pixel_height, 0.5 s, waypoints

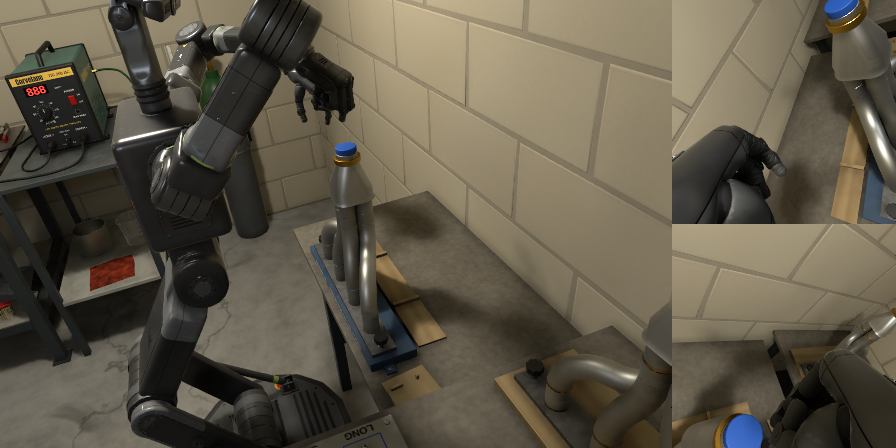R -42 384 1019, 2 100 2, 89 -1 -46, 0, tips 23 45 82, 17 49 125, 6 43 75, -10 40 67, -22 38 61. L -119 480 1281, -3 100 0, -88 -2 47, 36, tips 15 -12 124, 15 -81 125, 6 -44 74, -10 -40 66, -21 -39 59. Base. Camera 876, -7 53 84, 99 13 0

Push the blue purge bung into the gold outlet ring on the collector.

R340127466493500475500t498499498i500498500m500500500r500500500l500500498 L315118396500500500500t500500500i500500500m500500500r500500500l500500500 B500500500
